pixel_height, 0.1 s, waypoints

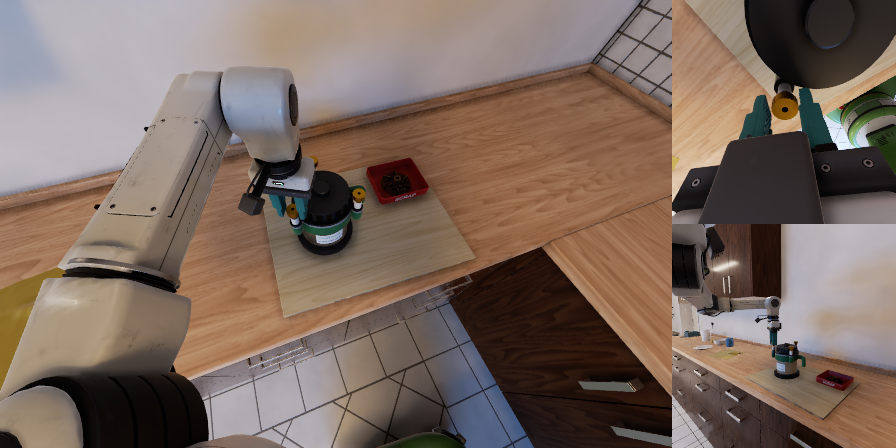R -86 405 279, 0 100 0, 99 0 -15, 32. Base. Head -14 59. Camera 600, 0 86 52, 100 0 0

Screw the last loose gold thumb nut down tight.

R292208196500413500500 B499500500 E500500
